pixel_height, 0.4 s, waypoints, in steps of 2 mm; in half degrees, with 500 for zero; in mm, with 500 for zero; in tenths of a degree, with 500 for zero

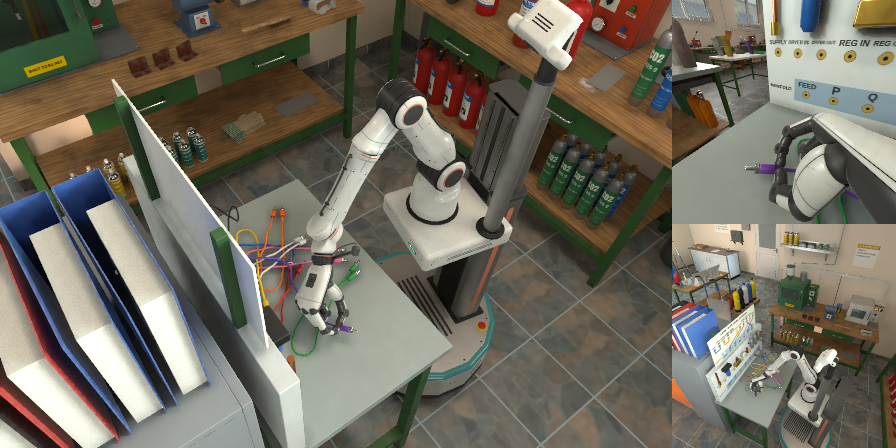R 21 1380 761, 42 83 -36, -65 0 -76, 0, tips 28 53 156, 36 71 157, 9 64 89, -14 61 80, -31 59 72. Base. Camera 1409, 1 77 64, 100 -1 0

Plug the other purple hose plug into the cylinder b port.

R335327017t498516492i493489493m500500500r500500500l501499501 B500500500
